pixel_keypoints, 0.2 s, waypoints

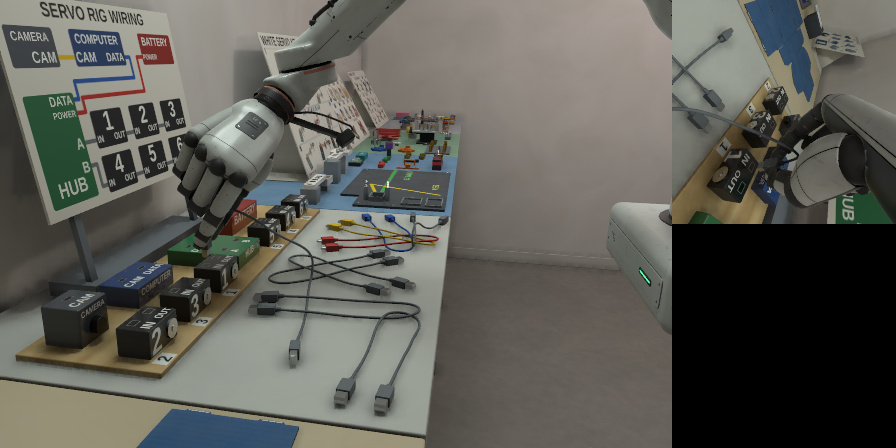R -192 6 851, -53 78 33, -21 26 -94, 0, tips 31 57 175, 32 88 179, 8 53 98, -14 52 85, -30 52 80. Base. Camera 344, 1 -96 -28

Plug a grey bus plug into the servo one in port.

R404408501370506502363512502t501514495i498485495m500500500r500499501l501500500 B500500500
